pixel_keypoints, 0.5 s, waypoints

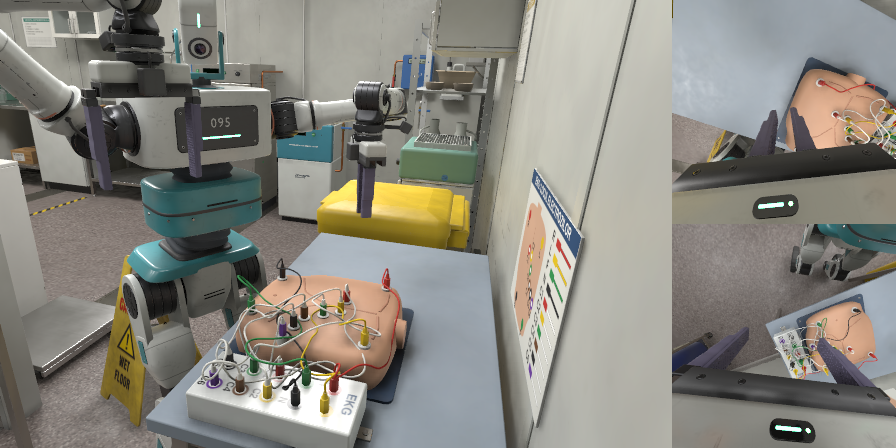R -287 -78 676, -3 94 34, 73 -21 65, 128. L 66 -33 1015, -3 94 34, 23 33 -91, 24. Base. Camera 538, 3 -94 -34

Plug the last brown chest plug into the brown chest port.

done
